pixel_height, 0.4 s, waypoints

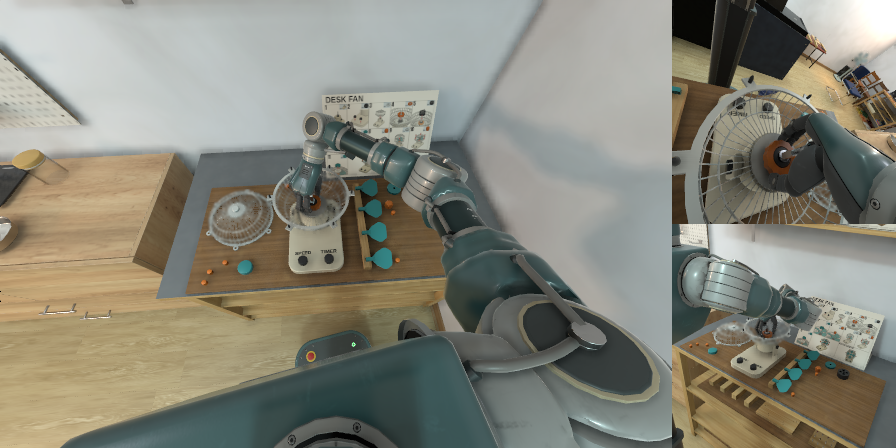R -75 580 409, 1 100 1, -48 2 -88, 47, tips 14 14 124, 24 75 125, 6 77 125, -10 40 64, -21 39 57. Base. Head -14 60. Camera 726, 0 87 49, 100 0 0

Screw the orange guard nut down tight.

R311201144501597501484t503516498i499490498m500491498r500500496l501500497 B500500500
